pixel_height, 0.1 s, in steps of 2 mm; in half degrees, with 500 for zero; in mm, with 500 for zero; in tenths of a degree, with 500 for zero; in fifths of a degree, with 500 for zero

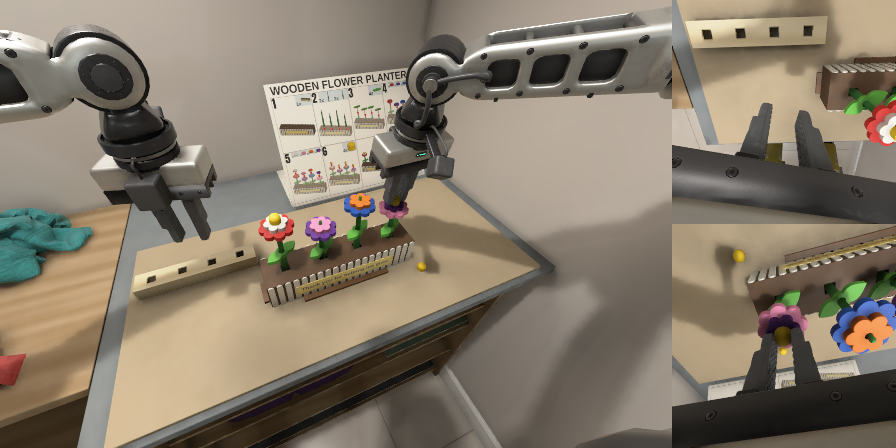R 107 294 380, -6 99 14, -93 0 -38, 17. L -210 274 270, 0 100 0, 99 0 13, 26. Base. Head -13 44. Camera 1285, 0 69 72, 100 0 0

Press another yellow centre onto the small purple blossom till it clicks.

R394195495500500500515 L190230505 B500500500 E500500
